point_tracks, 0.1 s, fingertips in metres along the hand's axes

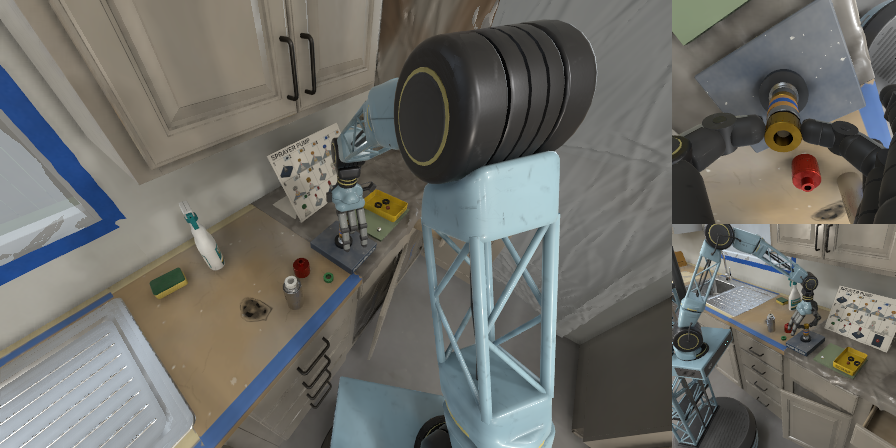R 32 2 854, 0 72 70, 32 66 -68, 29, tips 0 -28 157, 30 96 176, 0 24 159, -30 96 176. Base. Head 10 44. Camera 1640, 0 -72 -70
0: (345.3, 196.6, 0.770)
1: (341.8, 219.1, 0.870)
2: (346.7, 228.3, 0.837)
3 thumb: (0.000, -0.028, 0.157)
4 index: (0.030, 0.096, 0.176)
5 middle: (0.000, 0.024, 0.159)
6 ring: (-0.030, 0.096, 0.176)
base: (0.000, 0.000, 0.000)
head: (0.167, 0.771)

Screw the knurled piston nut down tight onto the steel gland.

0: (344.9, 196.7, 0.770)
1: (341.9, 218.7, 0.872)
2: (345.9, 228.9, 0.836)
3 thumb: (0.000, -0.031, 0.157)
4 index: (0.030, 0.095, 0.176)
5 middle: (0.000, 0.026, 0.159)
6 ring: (-0.030, 0.095, 0.176)
